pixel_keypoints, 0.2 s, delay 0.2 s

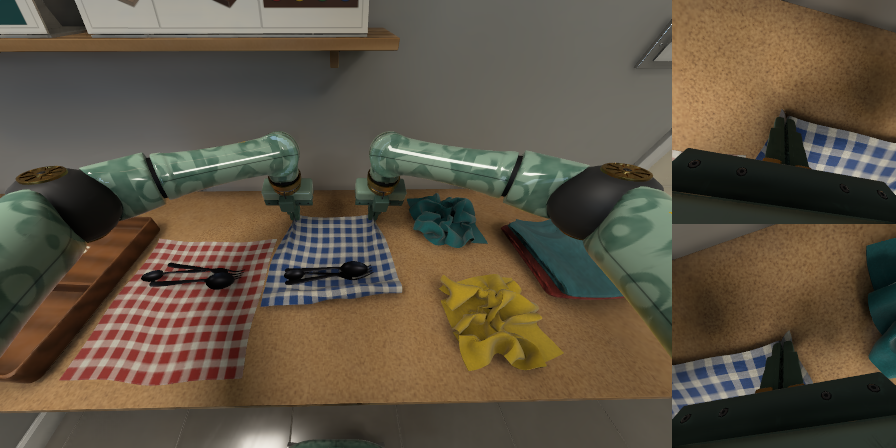R 100 -25 607, -2 53 85, 100 2 1, 2. L -111 -24 607, -1 53 85, 100 0 1, 2. Base. Head 0 46. Camera 1267, 0 -70 -72

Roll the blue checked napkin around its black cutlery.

R544441501531485501541485501 L450441501463485501452485501 B529501502
